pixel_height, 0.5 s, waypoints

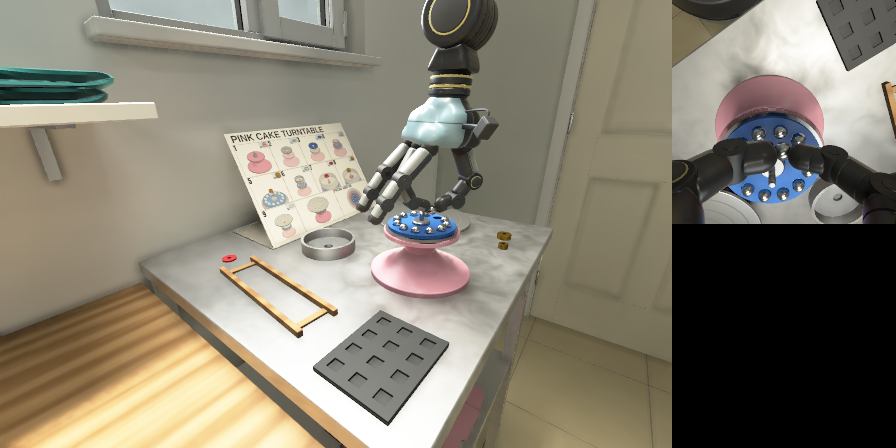R 154 169 497, -8 100 -2, -97 -8 -23, 8, tips 0 -18 158, 30 111 168, 0 14 160, -30 111 167. Base. Camera 315, -2 35 93, 100 4 0

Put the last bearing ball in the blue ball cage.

R437205128500509502492t500502499i500500500m500497499r500500500 B500500500
